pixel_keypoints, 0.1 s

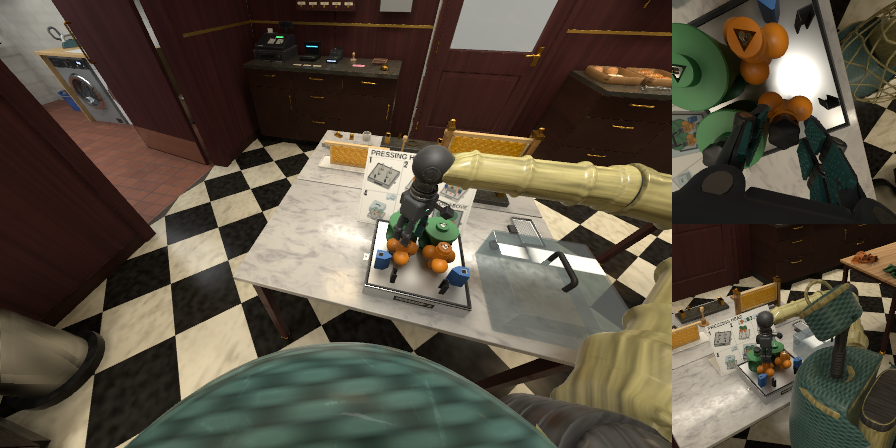R 216 27 669, 0 69 73, -81 43 -41, 49. Base. Camera 698, 0 -68 -73

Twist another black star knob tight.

R582467500576503505565522494 B500500500
